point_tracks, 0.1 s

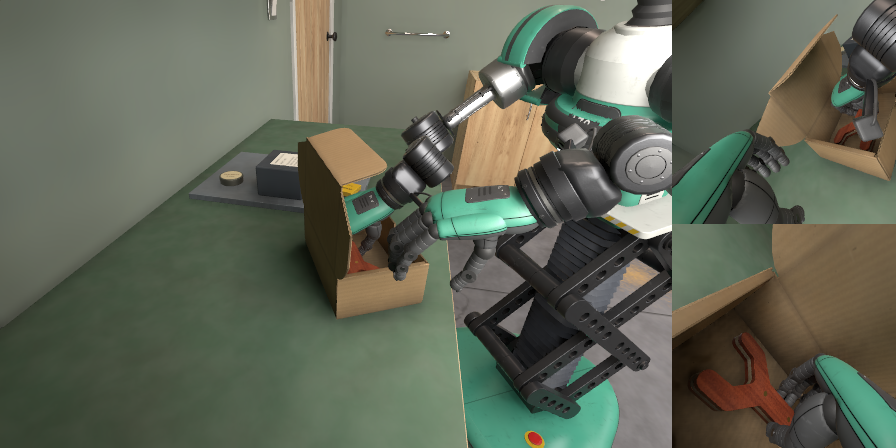R 24 52 705, -12 64 76, -96 12 -26, 24, tips 15 23 124, 21 62 126, 4 62 125, -12 58 122, -28 58 109. L 113 54 448, -22 81 55, 92 35 -16, 50, tips 15 -15 124, 21 -80 125, 4 -80 126, -12 -80 122, -28 -82 110. Base. Camera 425, 2 -86 -51
0: (359.2, 207.8, 0.614)
1: (359.2, 249.4, 0.710)
2: (336.7, 252.6, 0.699)
3: (0.015, 0.023, 0.124)
4: (0.021, 0.062, 0.126)
5: (0.004, 0.062, 0.125)
6: (-0.012, 0.058, 0.122)
7: (-0.028, 0.058, 0.109)
10: (472.9, 180.9, 0.382)
11: (459.5, 280.0, 0.442)
12: (402.6, 258.0, 0.453)
13: (0.015, -0.015, 0.124)
14: (0.021, -0.080, 0.125)
15: (0.004, -0.080, 0.126)
16: (-0.012, -0.080, 0.122)
17: (-0.028, -0.082, 0.110)
base: (0.000, 0.000, 0.000)

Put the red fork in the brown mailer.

0: (358.9, 208.1, 0.614)
1: (355.4, 250.2, 0.708)
2: (340.4, 252.4, 0.701)
3: (0.015, 0.028, 0.123)
4: (0.021, 0.060, 0.125)
5: (0.004, 0.061, 0.125)
6: (-0.012, 0.057, 0.121)
10: (472.4, 180.9, 0.382)
11: (459.0, 279.9, 0.442)
12: (402.2, 257.9, 0.453)
13: (0.014, -0.014, 0.124)
16: (-0.012, -0.081, 0.122)
